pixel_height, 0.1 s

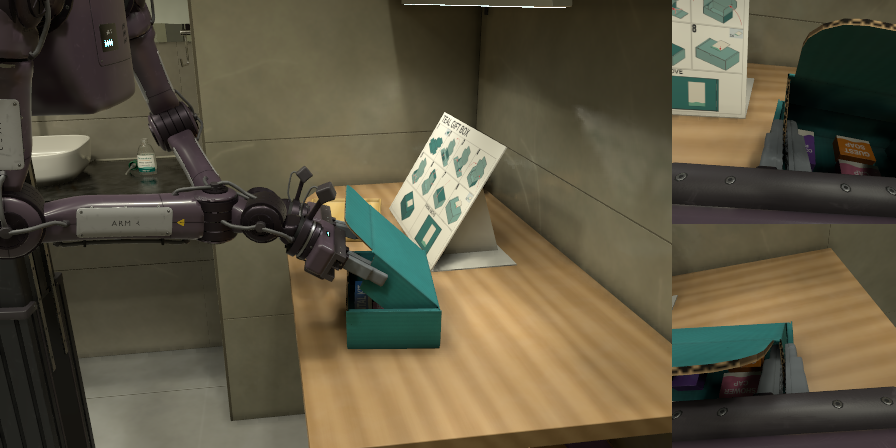R 57 424 911, 86 51 1, 0 2 -100, 3. L 45 432 1121, 96 29 5, 6 -3 -100, 3. Base. Camera 556, -1 34 94, 100 3 0

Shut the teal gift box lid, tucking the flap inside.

R377277128500499502521 L364233124500500500501 B500500500
